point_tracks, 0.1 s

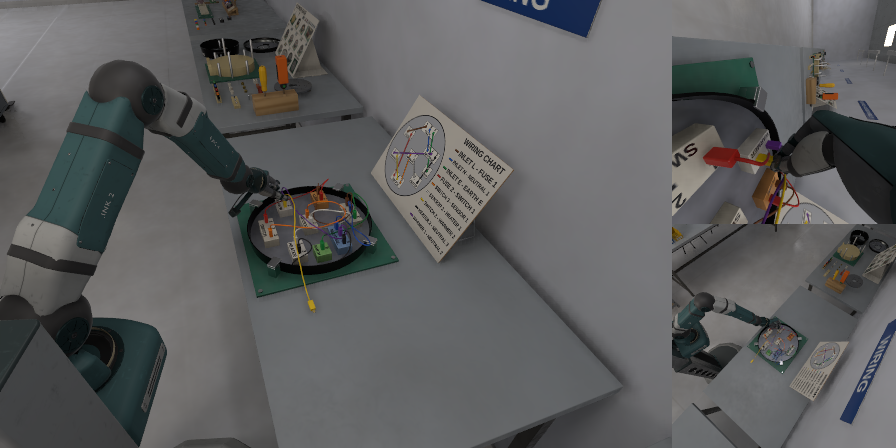R -152 -80 1153, 62 41 66, -35 -61 71, 0, tips 15 41 125, 18 51 125, 7 44 67. Base. Camera 766, 0 -76 -65
0: (250.1, 174.4, 1.073)
1: (283.0, 197.0, 1.146)
2: (281.2, 193.1, 1.160)
3: (0.015, 0.041, 0.125)
4: (0.018, 0.051, 0.125)
5: (0.007, 0.044, 0.067)
base: (0.000, 0.000, 0.000)

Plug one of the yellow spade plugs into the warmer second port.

0: (250.8, 177.5, 1.079)
1: (283.2, 200.2, 1.151)
2: (281.4, 196.3, 1.166)
3: (0.016, 0.059, 0.119)
4: (0.019, 0.035, 0.119)
5: (0.007, 0.044, 0.064)
